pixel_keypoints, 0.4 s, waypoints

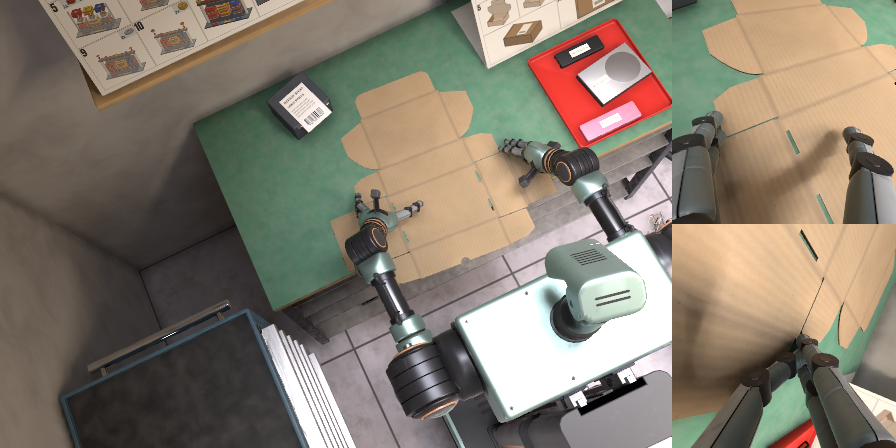R 435 -175 1822, -36 -22 91, -70 -58 -41, 0, tips 0 18 141, 12 22 158, -12 22 158. L 125 -50 1805, 26 -41 88, 97 6 -25, 126, tips 0 75 145, 12 -74 147, -12 -74 147. Base. Camera 2571, -13 -28 -95

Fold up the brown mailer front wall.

R705394492678388492673381492t500515486i500486498m500493499 L541510485582481486522476487t500500500m500503501 B500500500
